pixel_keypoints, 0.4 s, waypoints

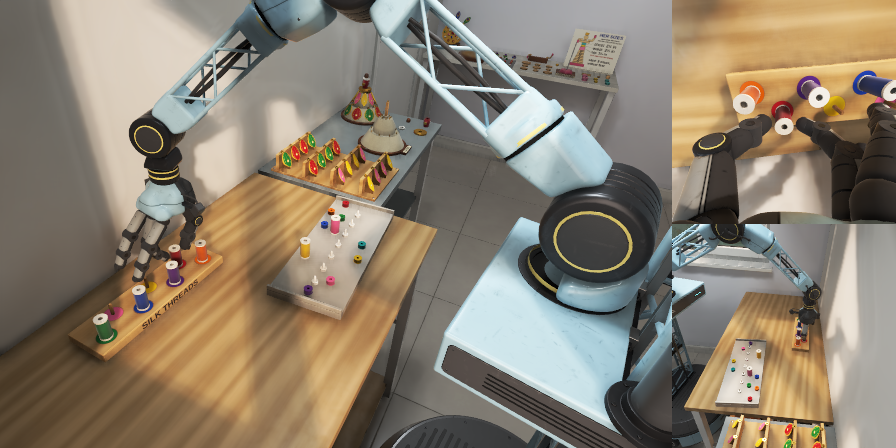R -368 53 986, -9 83 55, -57 41 -71, 32, tips 0 -29 176, 30 112 167, 0 27 178, -30 113 166. Camera 713, 6 -81 -58

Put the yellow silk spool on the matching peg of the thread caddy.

R336445482353507486332524481t500499500i500512491m500501500r500512491
